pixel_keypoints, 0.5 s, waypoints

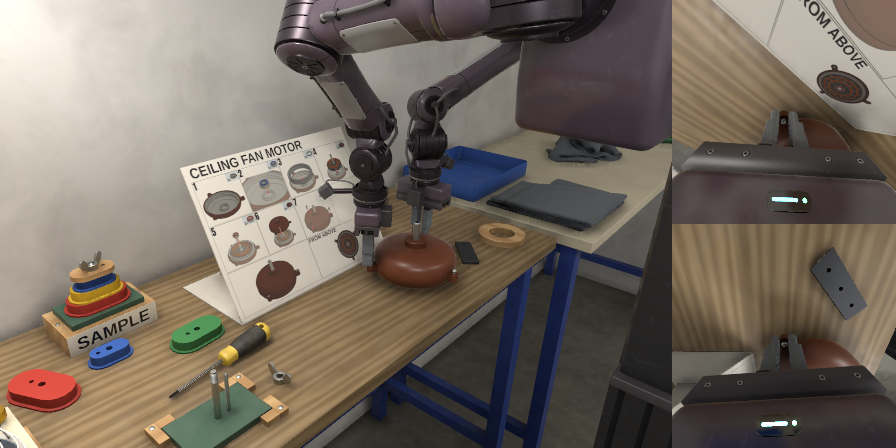R 191 18 1249, -1 91 41, 78 26 -57, 12. L 66 69 1134, 0 91 41, 15 -40 90, 13. Base. Camera 577, 1 -91 -41

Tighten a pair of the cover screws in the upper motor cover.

R585436502575510493588510510 L533470497527547493536554501 B500500500
